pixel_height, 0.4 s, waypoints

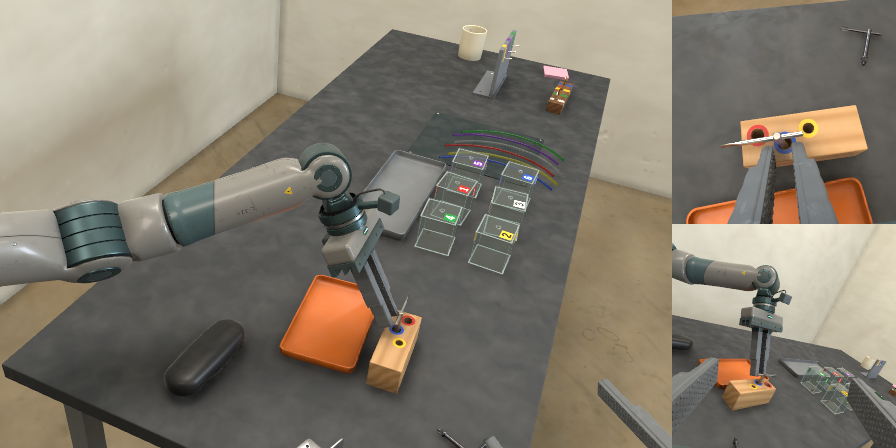R 281 559 455, -36 7 93, 88 -31 36, 128. L 144 719 780, 45 87 -19, -34 -3 -94, 17. Camera 791, 5 58 82, 100 -9 0

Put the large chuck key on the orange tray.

R552422233500500500500 L389316068500501500500
